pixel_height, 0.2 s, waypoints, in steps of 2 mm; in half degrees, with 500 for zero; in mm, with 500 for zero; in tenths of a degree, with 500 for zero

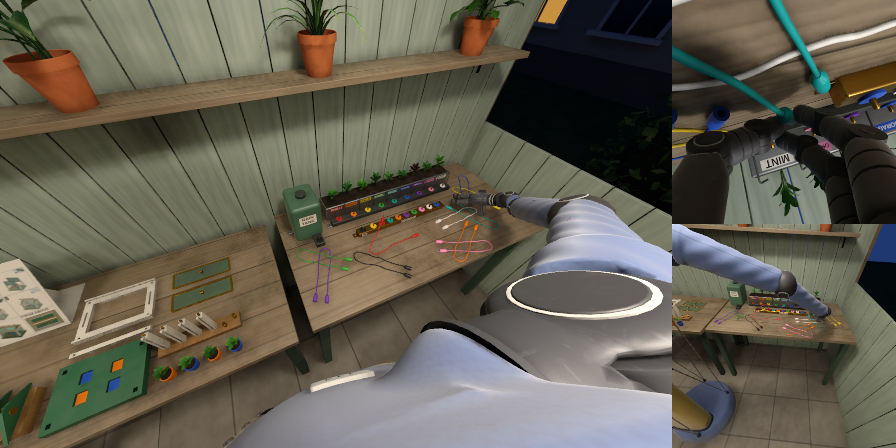R 668 852 933, -47 58 67, -88 -33 -33, 0, tips 0 -11 176, 15 18 179, -15 2 174. Base. Camera 1736, 0 75 66, 100 1 0

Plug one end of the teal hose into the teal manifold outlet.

R457196450500500500500t500509496i500484494m500499500 B500500500
